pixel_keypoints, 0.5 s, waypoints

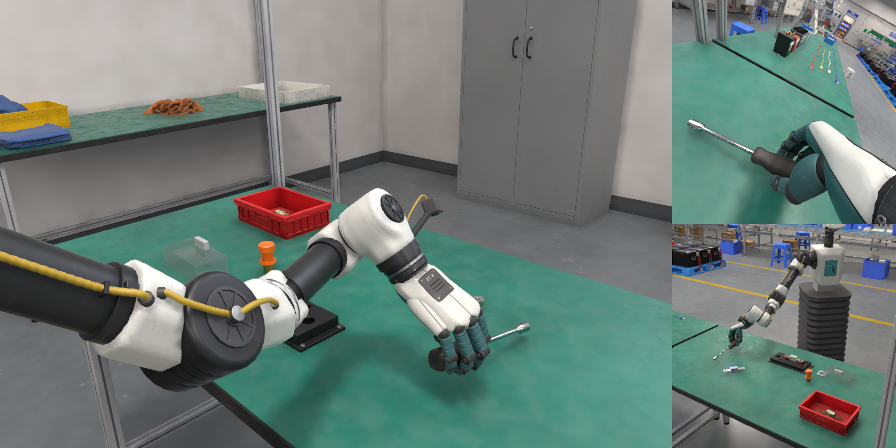R 174 178 808, 21 85 49, 69 23 -69, 25, tips 15 27 124, 22 67 125, 5 67 125, -13 65 122, -29 63 109. Base. Camera 513, -4 -94 -35

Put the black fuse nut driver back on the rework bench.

R610614514611705506629717520t501530489i499483494m500493497r501496499l499499500 B500500500
